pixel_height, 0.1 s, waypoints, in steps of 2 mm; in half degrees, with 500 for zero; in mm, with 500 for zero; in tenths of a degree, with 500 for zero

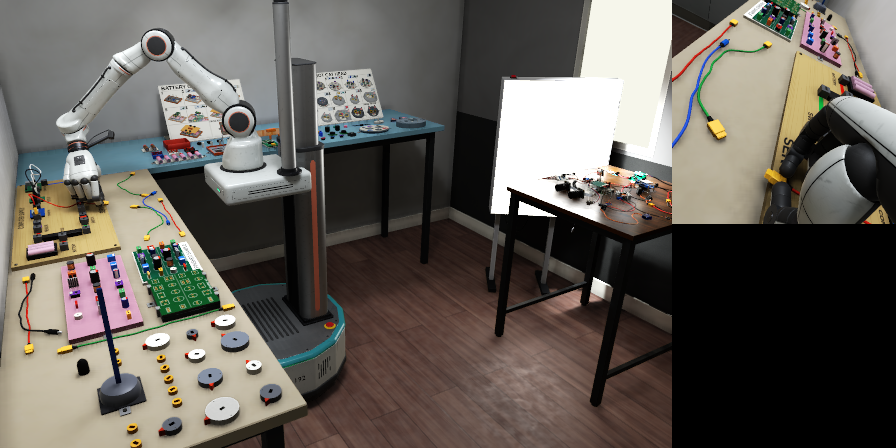R -817 653 1743, 13 99 5, 31 0 -95, 1, tips 26 49 154, 26 79 156, 9 64 89, -15 61 79, -31 59 72. Base. Camera 1516, -1 39 92, 100 2 0

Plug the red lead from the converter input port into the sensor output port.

R101205430499500499503t500499500i500502501m500500500r500499500l501500500 B500499500
